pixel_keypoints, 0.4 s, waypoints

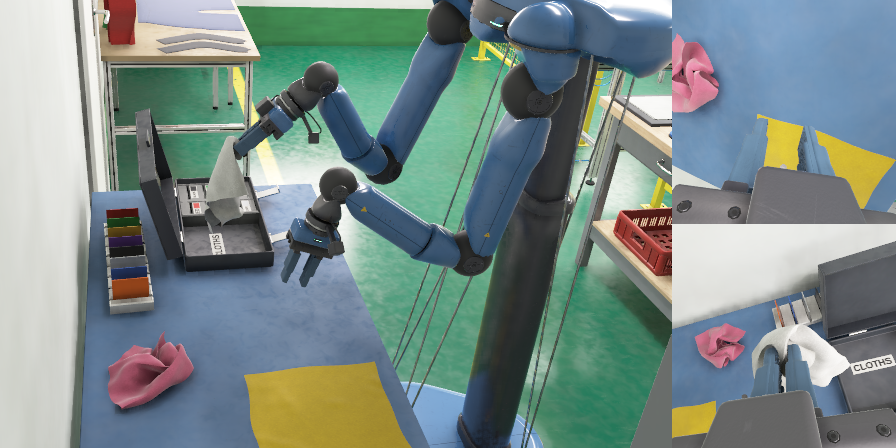R -204 -167 1710, -77 62 16, -18 -45 88, 9. L -85 110 1645, -40 83 39, 89 25 39, 32. Base. Camera 1102, 8 -86 -50

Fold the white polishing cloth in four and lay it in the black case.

R447329501406386503405380499 L480506501470580501447573501 B500544500
